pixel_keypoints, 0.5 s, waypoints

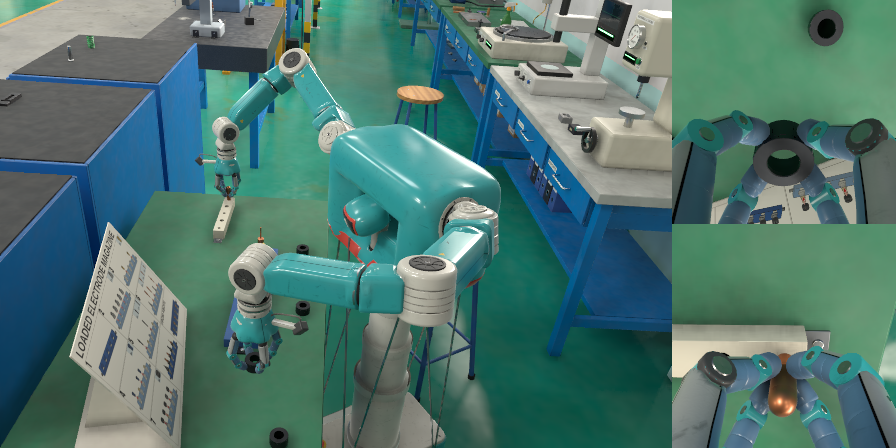R -350 -102 1856, -6 87 50, 71 -32 63, 11, tips 0 -12 122, 12 0 122, 0 13 123, -13 0 122. L -154 258 1081, -7 85 52, 50 48 -72, 29, tips 0 21 123, 21 0 122, 0 -22 123, -21 0 123. Base. Camera 936, 7 -86 -51

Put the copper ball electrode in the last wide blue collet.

R391390493389443495394441491t500520487i474500482m500472480r528500481 L419628500423710505416693495t499481490i477500487m494528485r528500484 B499500500
